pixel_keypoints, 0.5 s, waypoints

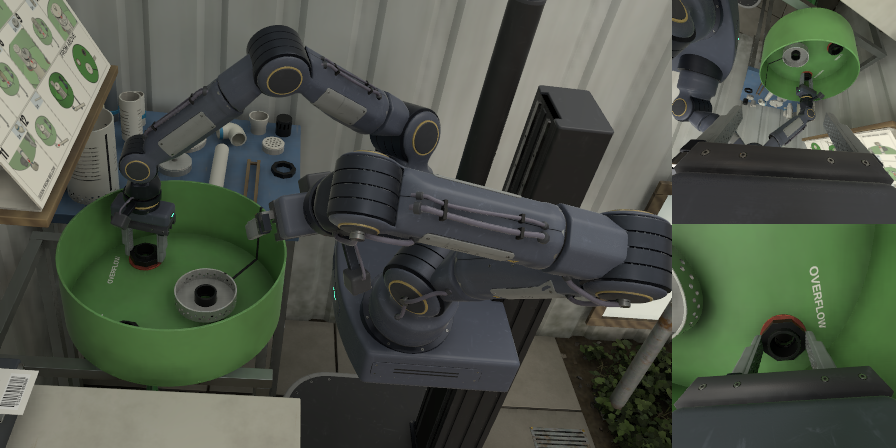R -379 55 1365, -14 77 63, -98 -20 3, 55. L -51 -1 895, -36 14 92, -91 15 -38, 110. Base. Camera 1749, 13 -77 -63

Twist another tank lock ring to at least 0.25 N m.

R308467500332544500288531500 L493475501 B499500500
